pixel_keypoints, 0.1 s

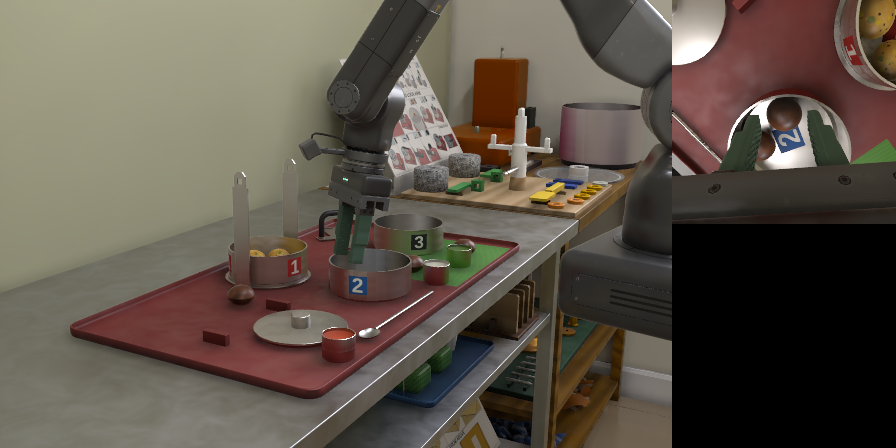R 19 40 1224, -16 97 16, -42 -22 88, 42. Base. Camera 406, 0 -97 -24

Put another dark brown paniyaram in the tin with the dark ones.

R521397491515524488500507500 B500500500
